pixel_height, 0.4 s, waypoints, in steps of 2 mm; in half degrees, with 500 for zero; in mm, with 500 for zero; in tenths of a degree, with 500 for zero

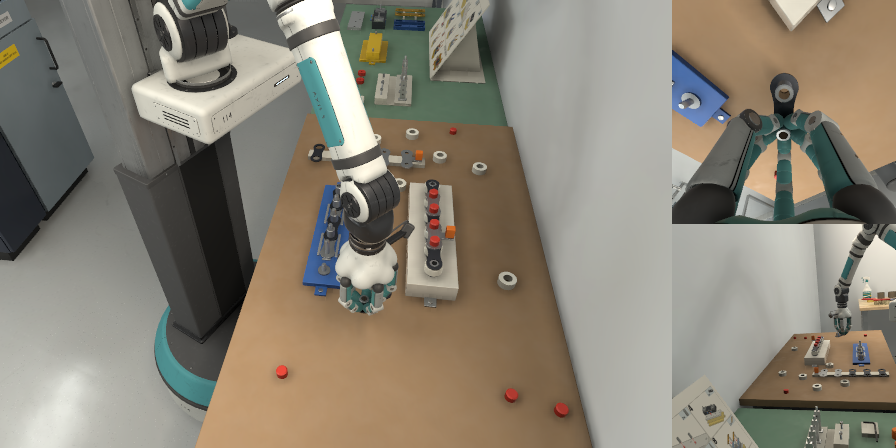R 49 703 536, 0 100 -1, -23 0 -97, 11, tips 0 -14 146, 12 -4 146, 8 11 146, -8 12 146, -14 -5 146. Base. Camera 1620, 0 69 72, 100 0 0

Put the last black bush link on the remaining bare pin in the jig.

R346275464501465500489t500519488i475504483m486480484r512477483l525510482 B500500500
